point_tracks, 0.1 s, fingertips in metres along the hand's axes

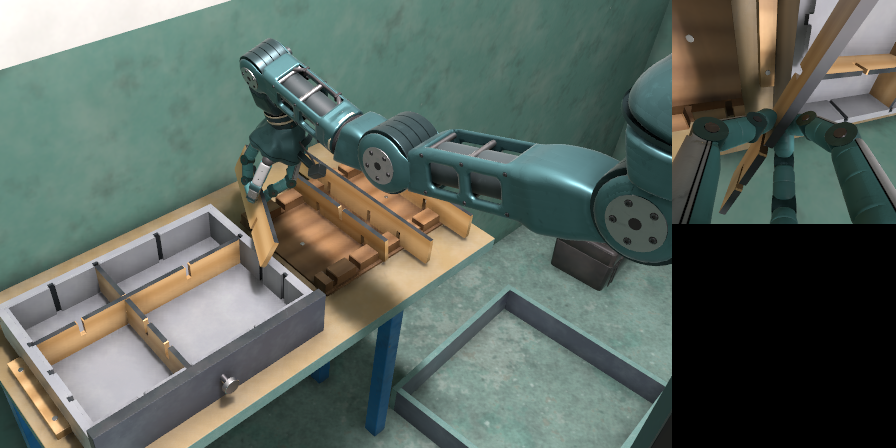R -138 -51 1223, -42 75 52, -87 -17 -46, 2, tips 0 -15 152, 5 3 151, -6 3 148. Base. Camera 895, 5 -76 -65
0: (280.6, 136.2, 1.161)
1: (259.7, 194.3, 1.228)
2: (248.0, 191.9, 1.218)
3 thumb: (0.000, -0.015, 0.152)
4 index: (0.005, 0.003, 0.151)
5 middle: (-0.006, 0.003, 0.148)
base: (0.000, 0.000, 0.000)

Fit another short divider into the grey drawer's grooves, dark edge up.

0: (273.6, 144.1, 1.160)
1: (250.8, 198.8, 1.233)
2: (226.6, 187.6, 1.216)
3 thumb: (0.000, 0.013, 0.135)
4 index: (-0.025, -0.014, 0.123)
5 middle: (0.020, -0.012, 0.127)
